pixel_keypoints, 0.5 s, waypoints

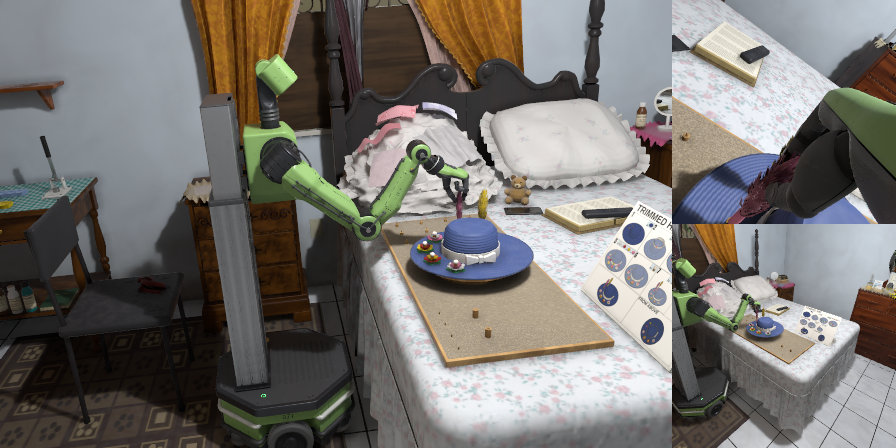R 403 -85 1952, 24 89 39, 96 -27 1, 4, tips 16 33 124, 16 59 125, 6 45 63, -11 43 55. Base. Camera 872, -7 -93 -36

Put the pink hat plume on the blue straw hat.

R615409500616462500626457500t500495500i499505500m500500500r500500500 B500500500
